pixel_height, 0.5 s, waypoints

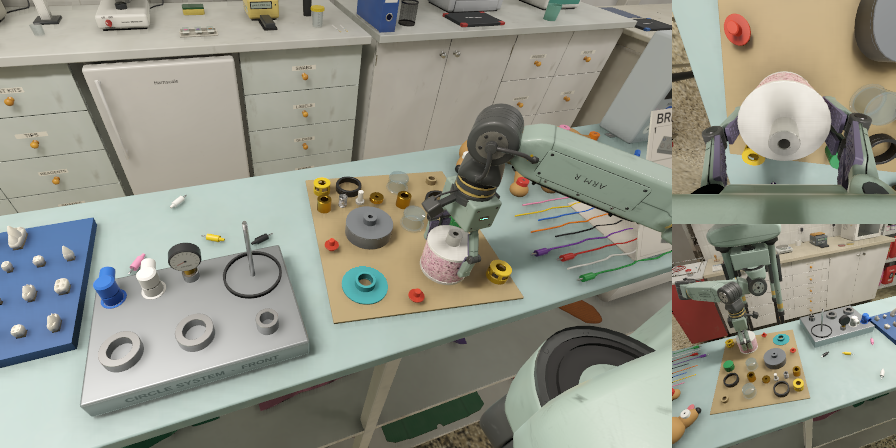R 240 504 464, 0 100 0, -32 0 95, 89. Base. Camera 558, 4 69 72, 100 -5 0

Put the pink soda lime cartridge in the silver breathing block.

R393216154500500500494 B500500500
